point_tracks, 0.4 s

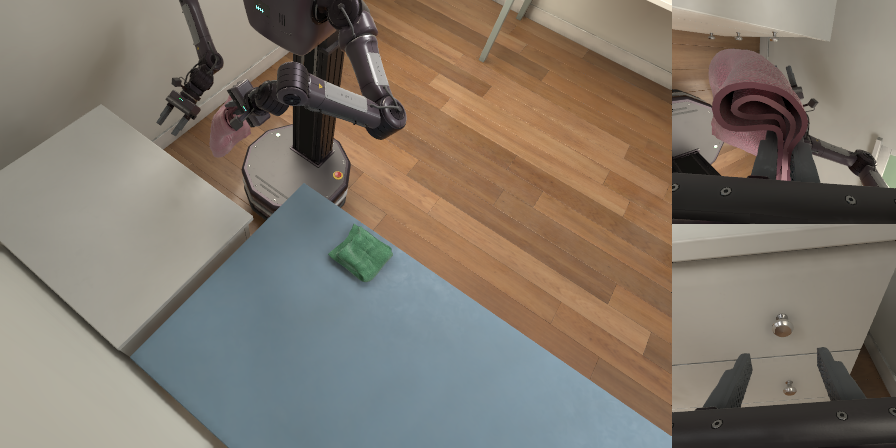R -596 -344 1533, -58 81 0, -79 -57 23, 64. L -285 -318 1185, -65 -10 75, -46 -74 -49, 10. Base. Camera 1940, 9 -48 -87
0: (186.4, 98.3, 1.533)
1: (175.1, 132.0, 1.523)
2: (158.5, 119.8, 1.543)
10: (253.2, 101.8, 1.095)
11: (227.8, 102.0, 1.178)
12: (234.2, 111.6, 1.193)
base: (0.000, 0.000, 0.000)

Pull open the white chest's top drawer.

0: (184.2, 110.4, 1.557)
1: (170.5, 141.8, 1.532)
2: (154.6, 130.0, 1.551)
10: (253.2, 101.8, 1.095)
11: (228.4, 102.8, 1.179)
12: (233.6, 110.8, 1.191)
